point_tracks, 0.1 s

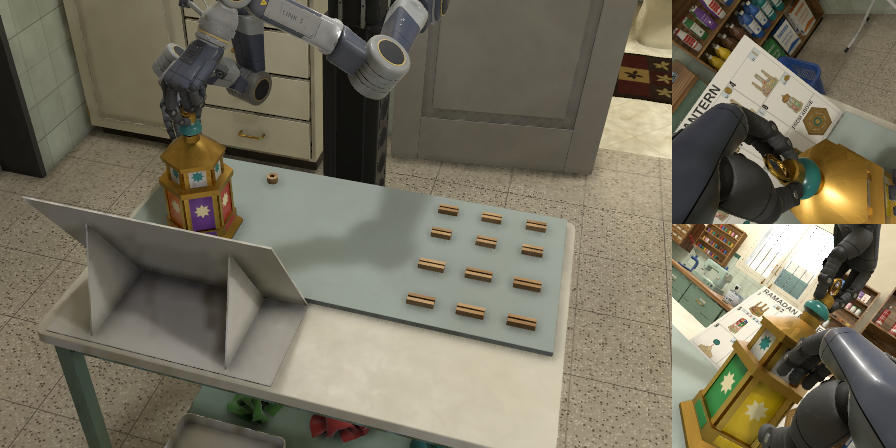R -287 -165 1525, 18 98 -7, 19 -11 -98, 50, tips 14 15 124, 21 79 125, 4 79 125, -12 80 122, -27 82 109. L -266 -198 1359, 0 78 62, 68 -46 57, 15, tips 16 -32 124, 24 -63 125, 6 -61 124, -10 -40 59, -21 -40 54. Base. Camera 1813, 1 -78 -63
0: (184.4, 85.4, 1.533)
1: (193.9, 145.9, 1.559)
2: (194.2, 138.7, 1.491)
3: (0.014, 0.015, 0.124)
4: (0.021, 0.079, 0.125)
5: (0.004, 0.079, 0.125)
6: (-0.012, 0.080, 0.122)
7: (-0.027, 0.082, 0.109)
10: (180.0, 53.0, 1.284)
11: (196.1, 110.5, 1.369)
12: (180.8, 117.7, 1.349)
13: (0.016, -0.032, 0.124)
14: (0.024, -0.063, 0.125)
15: (0.006, -0.061, 0.124)
16: (-0.010, -0.040, 0.059)
17: (-0.021, -0.040, 0.054)
base: (0.000, 0.000, 0.000)

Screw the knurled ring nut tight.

0: (184.2, 85.5, 1.533)
1: (193.8, 146.0, 1.559)
2: (194.0, 138.8, 1.491)
3: (0.015, 0.014, 0.124)
10: (180.2, 53.1, 1.283)
11: (194.1, 113.2, 1.361)
12: (183.0, 115.2, 1.355)
13: (0.017, -0.050, 0.118)
14: (0.023, -0.051, 0.122)
15: (0.006, -0.056, 0.122)
16: (-0.010, -0.041, 0.057)
17: (-0.021, -0.041, 0.053)
